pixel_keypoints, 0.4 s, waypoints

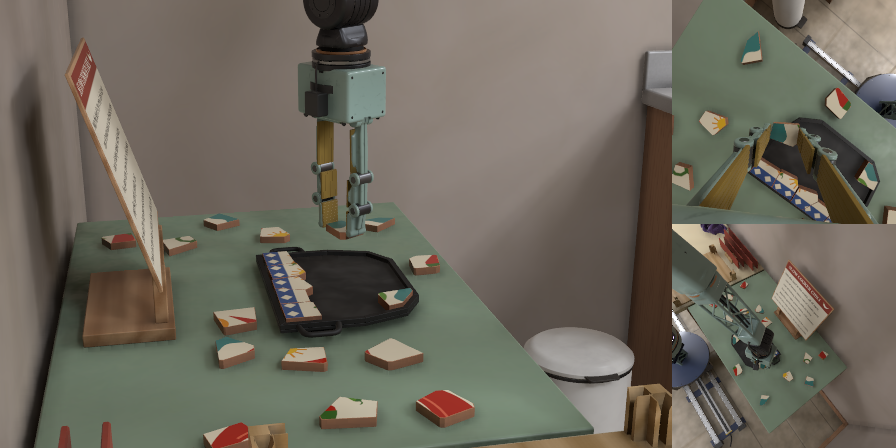R 9 -14 1570, 1 95 31, 66 23 -72, 53. Base. Camera 539, -1 -95 -30

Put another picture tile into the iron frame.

R519387467517491471522511462 B500500500
